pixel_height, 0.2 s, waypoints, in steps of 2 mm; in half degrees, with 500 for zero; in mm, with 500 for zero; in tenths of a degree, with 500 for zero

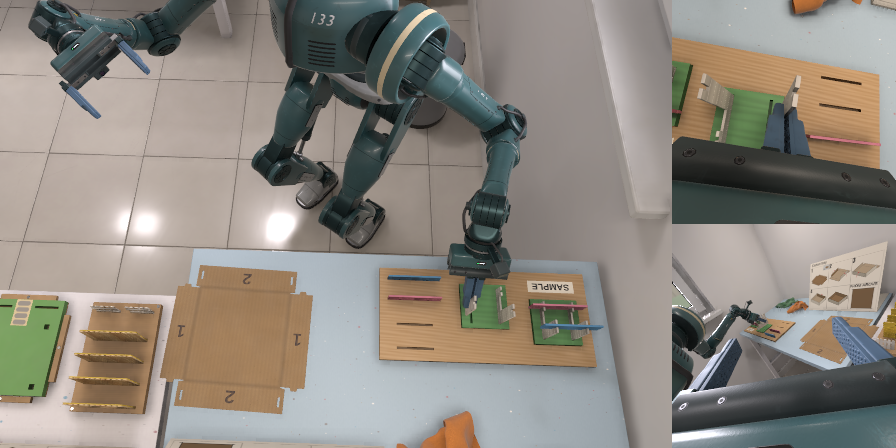R -395 760 591, 71 7 -70, -70 17 -69, 110. L 276 1015 261, -5 78 -62, -100 2 10, 3. Base. Camera 1874, 0 92 39, 100 0 0

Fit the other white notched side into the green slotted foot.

R117088557 L473300423501493500497
